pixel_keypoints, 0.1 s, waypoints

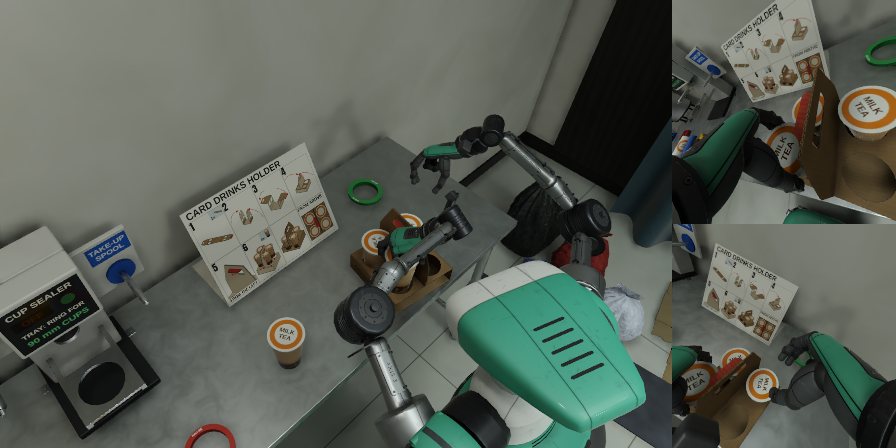R 235 -105 1323, -21 81 55, -79 -47 40, 44, tips 15 17 125, 24 76 126, 7 76 125, -10 40 66, -22 39 60. L 173 83 1314, 0 62 78, 96 23 -18, 83, tips 14 4 125, 23 -96 125, 6 -93 126, -10 -43 56, -22 -42 51. Base. Camera 1233, 1 -65 -76

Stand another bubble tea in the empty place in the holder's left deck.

R603377499598446501579432498t500500500i500500500r500500500l500500500 L569508507582556508548544506t502477501i500516501m501508499r500501500l500500500 B500501500
